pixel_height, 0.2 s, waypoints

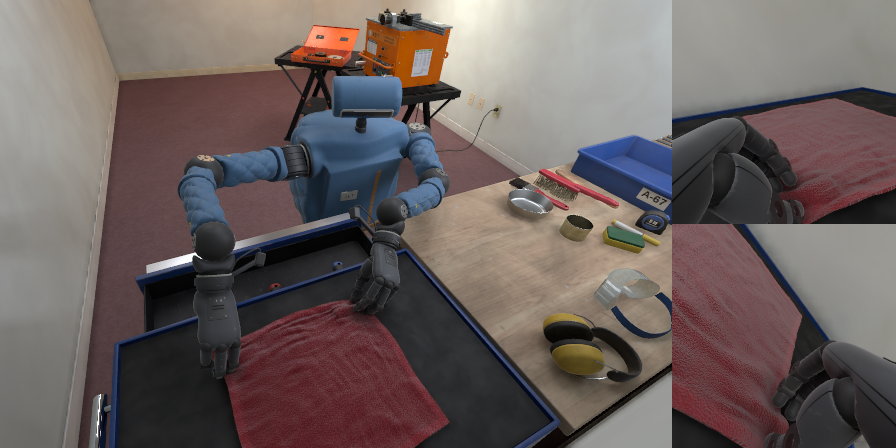R -190 588 307, -21 96 -19, 38 -10 -92, 23, tips 15 24 123, 25 65 124, 6 62 125, -13 40 67. L 69 587 442, -50 79 -36, -32 22 92, 15, tips 18 -31 124, 25 -62 125, 6 -63 125, -13 -40 67. Camera 715, 2 64 77, 100 -3 0

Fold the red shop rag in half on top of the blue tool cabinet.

R222362122501500501493t502503500i500496500m500495500r500500500 L359303127500500499491t499495500i499505500m500505500r500500499
